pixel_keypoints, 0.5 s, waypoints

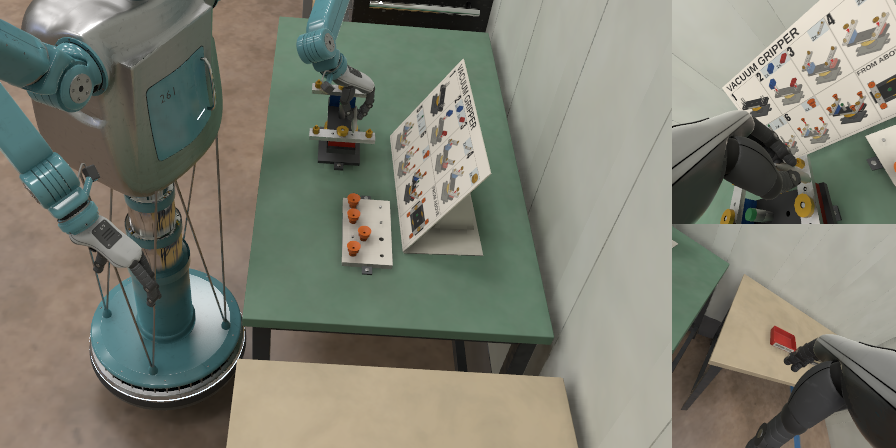R -357 98 1313, -8 69 72, 88 39 -27, 96, tips 15 -12 123, 21 106 124, 4 106 125. L 47 -262 1843, -7 70 71, -94 20 -28, 6, tips 15 -36 124, 21 -56 125, 4 -58 126. Base. Camera 2198, 8 -69 -72

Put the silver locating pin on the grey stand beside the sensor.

R282513500264563500318605500 L512263546504324544511320545t501495498i500502499m500502499 B500500500
